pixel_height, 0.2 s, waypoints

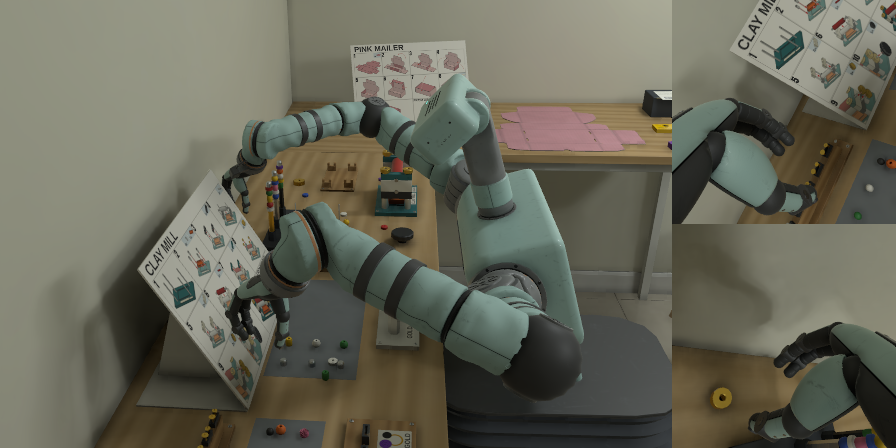R -241 654 1491, 1 100 0, -68 1 73, 46, tips 12 10 105, 20 69 106, 5 69 105. L -113 555 819, 0 100 0, 86 0 -51, 40, tips 12 -13 104, 20 -66 105, 5 -66 105. Base. Camera 783, -1 43 90, 100 2 0

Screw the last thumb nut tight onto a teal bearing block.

R237221081500505500499t500500500i500500500m500500500 L262334228500500500499t500500500i500500500m500500500 B500500500
